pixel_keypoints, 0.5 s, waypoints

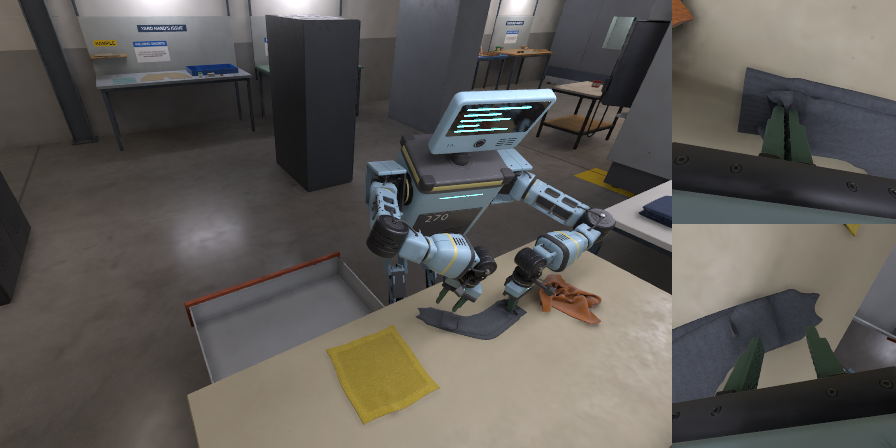R 371 267 1169, -30 74 60, -88 -46 13, 48. L 624 295 1245, -2 84 55, -81 31 -50, 3. Base. Camera 1756, 2 -84 -54

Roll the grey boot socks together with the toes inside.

R591568532596613516577606527 L683585500672623502674621498 B500500500
